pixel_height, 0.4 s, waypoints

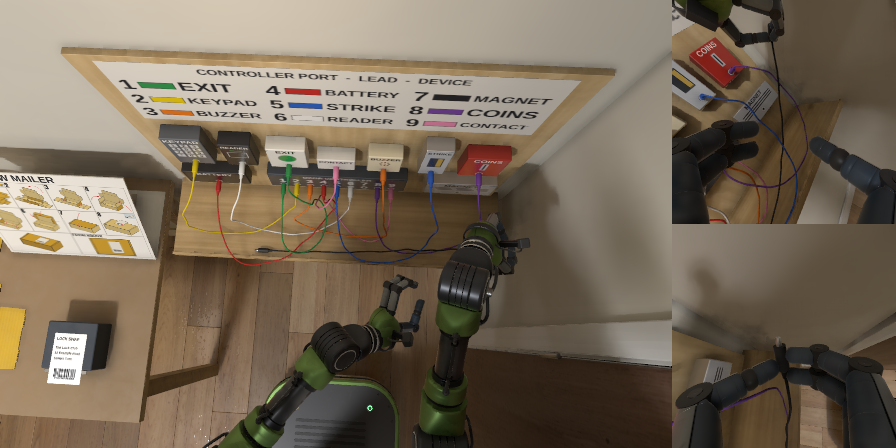R 334 1017 181, 62 77 13, 9 9 -99, 6, tips 0 -13 129, 12 10 131, -12 9 130. L 158 1096 96, 67 21 71, 41 69 -59, 48, tips 0 33 130, 12 -32 131, -12 -32 131. Base. Camera 1268, -2 98 22, 100 2 0

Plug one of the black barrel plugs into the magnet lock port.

R520242333508501481494t500503499i500498499m500498499 L417289173500500500501t500500500i500500500m500500500 B500500500
